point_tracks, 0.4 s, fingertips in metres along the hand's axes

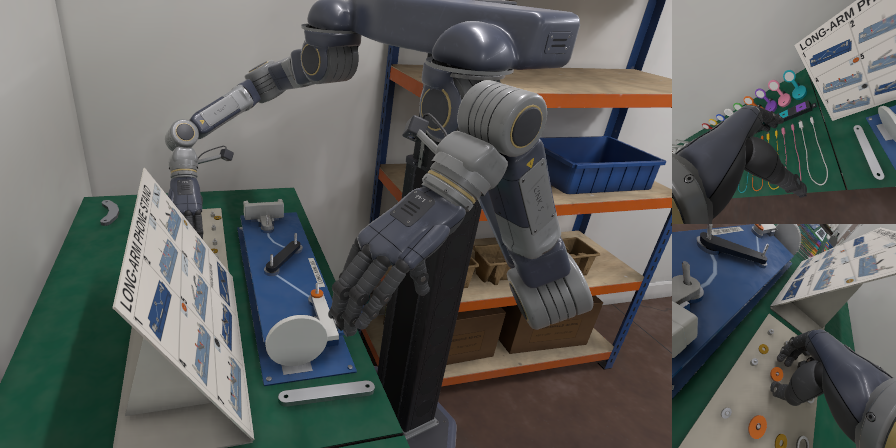R -333 29 1142, -6 88 47, 25 46 -85, 32, tips 15 23 124, 24 71 125, 7 71 125, -10 40 66, -22 39 60. L 54 86 558, -6 88 47, 87 -19 46, 96, tips 15 12 123, 21 -106 124, 4 -106 125, -13 -107 122, -28 -104 102. Base. Camera 613, 6 -88 -47
0: (190.1, 188.6, 1.086)
1: (194.1, 229.8, 1.164)
2: (194.2, 240.6, 1.120)
3 thumb: (0.015, 0.023, 0.124)
4 index: (0.024, 0.071, 0.125)
5 middle: (0.007, 0.071, 0.125)
6 ring: (-0.010, 0.040, 0.066)
7 little: (-0.022, 0.039, 0.060)
10: (393.6, 204.3, 0.502)
11: (420.8, 285.4, 0.585)
12: (338.1, 311.3, 0.532)
13 thumb: (0.015, 0.012, 0.123)
14 index: (0.021, -0.106, 0.124)
15 middle: (0.004, -0.106, 0.125)
16 ring: (-0.013, -0.107, 0.122)
17 little: (-0.028, -0.104, 0.102)
base: (0.000, 0.000, 0.000)

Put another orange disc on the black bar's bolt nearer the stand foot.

0: (190.4, 192.2, 1.091)
1: (194.3, 233.0, 1.169)
2: (194.4, 244.0, 1.124)
3 thumb: (0.015, 0.022, 0.124)
6 ring: (-0.010, 0.041, 0.066)
7 little: (-0.021, 0.039, 0.060)
10: (393.6, 204.2, 0.502)
11: (420.9, 285.4, 0.585)
12: (338.2, 311.3, 0.532)
